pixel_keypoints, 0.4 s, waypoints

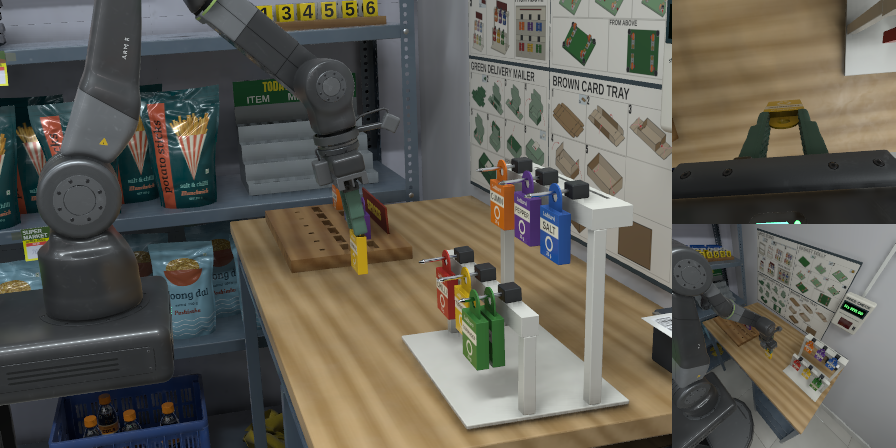R 32 -1 1299, 22 93 30, 20 26 -94, 31. Base. Camera 504, -6 -96 -27

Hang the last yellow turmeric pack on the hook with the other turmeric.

R527424385543541377546548398
